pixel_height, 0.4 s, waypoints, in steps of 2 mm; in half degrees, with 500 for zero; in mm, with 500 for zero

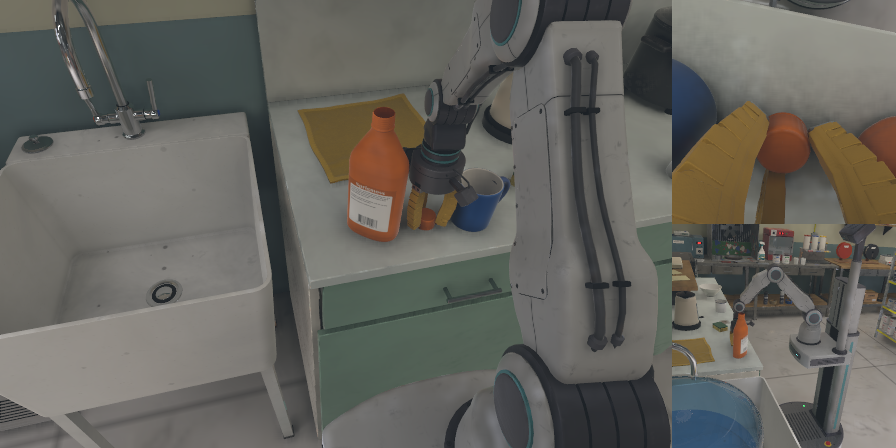R 175 558 564, 0 100 0, -78 0 -63, 37. Camera 1452, 1 71 70, 100 -1 0

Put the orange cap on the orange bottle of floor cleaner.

R428205464500500500465
